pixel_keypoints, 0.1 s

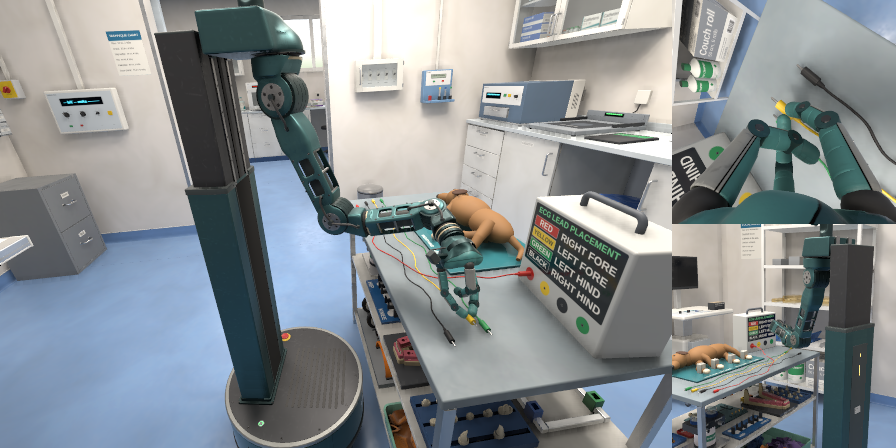R 288 186 664, 13 97 -19, -12 20 97, 17, tips 0 29 106, 9 5 155, -9 5 155. Base. Camera 518, -5 -91 -42

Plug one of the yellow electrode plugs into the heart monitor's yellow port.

R619545516639625508631625496t500500500i483490490m516491491 B500500500
